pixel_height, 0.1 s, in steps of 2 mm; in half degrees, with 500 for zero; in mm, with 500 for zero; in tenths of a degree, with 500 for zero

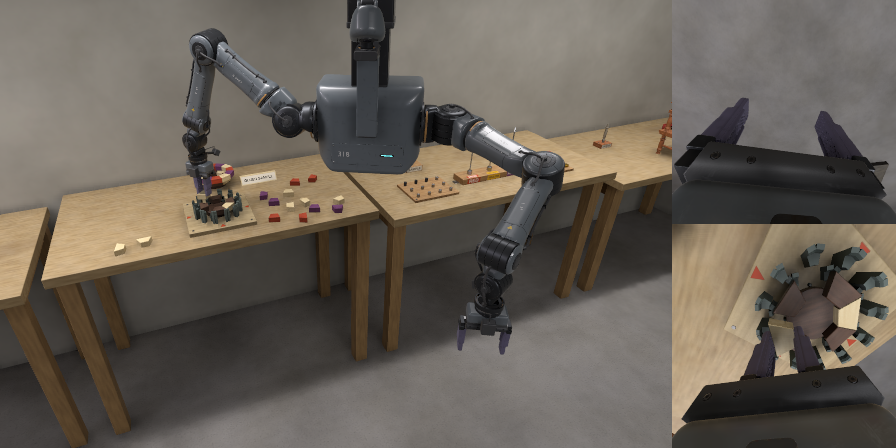R -522 822 1630, 0 100 0, 91 0 -41, 29. L 358 902 883, 0 100 0, 99 0 -14, 94. Base. Camera 1782, -1 51 86, 100 2 0

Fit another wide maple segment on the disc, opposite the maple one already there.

R203191478500500500492 L480344440
